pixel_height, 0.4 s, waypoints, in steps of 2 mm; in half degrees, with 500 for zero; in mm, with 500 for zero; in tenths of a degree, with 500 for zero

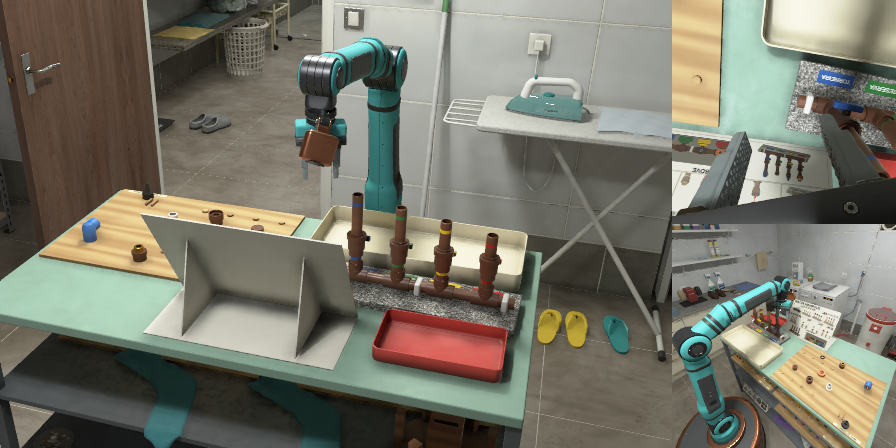R -24 686 1594, 0 100 0, 99 0 10, 58. Base. Camera 1811, 1 46 89, 100 -2 0

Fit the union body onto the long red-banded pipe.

R271182526500499501500 B500500500
